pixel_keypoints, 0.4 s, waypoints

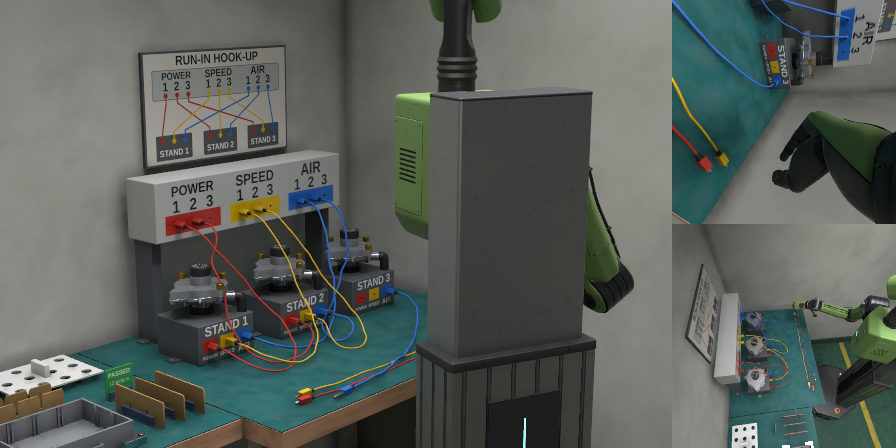R 352 93 2383, 51 53 68, -75 -13 65, 7, tips 15 31 124, 15 63 126, 6 43 74, -10 40 66. Base. Camera 733, -1 -98 -21

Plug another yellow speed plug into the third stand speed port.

R635582519659631514650628514t500500500i500500500m500500499r500501500
